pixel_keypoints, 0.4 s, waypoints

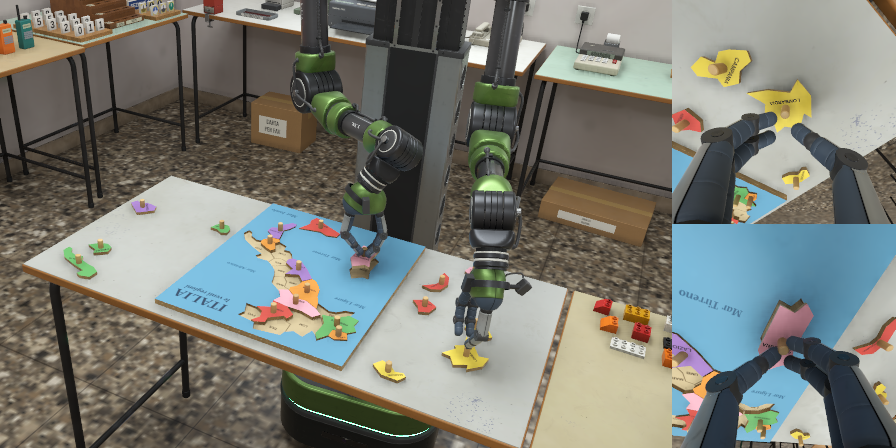R 63 54 1466, 3 91 41, 100 -4 3, 3, tips 0 -12 146, 12 11 147, -12 6 146. L 241 203 1243, -18 84 52, 10 54 -84, 15, tips 0 17 146, 12 -16 147, -12 -16 146. Base. Camera 828, 6 -87 -49

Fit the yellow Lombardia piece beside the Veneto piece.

R527476510523552509531551509t500503499i500497499m500500500 L647603509630688511626671507t500500500i500500500m500500500
